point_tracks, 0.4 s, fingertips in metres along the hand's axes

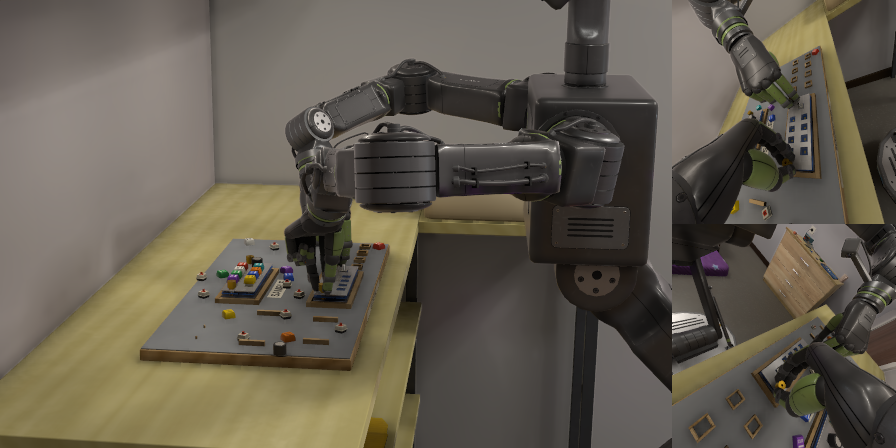R -2 55 1853, 1 96 27, 26 26 -93, 5, tips 16 38 123, 23 59 124, 6 58 123, -10 42 57, -22 42 51. L -18 90 1720, 1 97 25, 35 23 -91, 4, tips 16 -36 125, 24 -54 125, 6 -56 125, -10 -40 61, -21 -39 55. Base. Camera 581, 0 -97 -26
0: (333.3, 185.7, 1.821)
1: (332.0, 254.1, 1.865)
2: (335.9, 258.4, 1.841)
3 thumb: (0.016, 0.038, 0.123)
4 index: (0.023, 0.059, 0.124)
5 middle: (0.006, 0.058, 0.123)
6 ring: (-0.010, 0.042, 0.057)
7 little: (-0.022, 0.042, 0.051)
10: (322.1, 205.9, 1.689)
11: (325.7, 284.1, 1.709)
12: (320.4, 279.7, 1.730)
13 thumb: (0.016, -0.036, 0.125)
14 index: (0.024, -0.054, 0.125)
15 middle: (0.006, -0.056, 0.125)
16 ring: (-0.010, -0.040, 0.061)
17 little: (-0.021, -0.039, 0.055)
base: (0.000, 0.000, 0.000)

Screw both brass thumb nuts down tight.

0: (333.3, 185.9, 1.822)
1: (336.0, 254.9, 1.862)
2: (332.6, 258.3, 1.843)
3 thumb: (0.017, 0.046, 0.121)
4 index: (0.023, 0.057, 0.123)
5 middle: (0.006, 0.057, 0.123)
6 ring: (-0.010, 0.043, 0.056)
7 little: (-0.021, 0.041, 0.051)
10: (321.5, 205.9, 1.688)
11: (320.8, 283.7, 1.710)
12: (323.2, 279.7, 1.729)
13 thumb: (0.015, -0.048, 0.120)
14 index: (0.023, -0.050, 0.123)
15 middle: (0.005, -0.050, 0.122)
16 ring: (-0.010, -0.041, 0.058)
17 little: (-0.021, -0.039, 0.053)
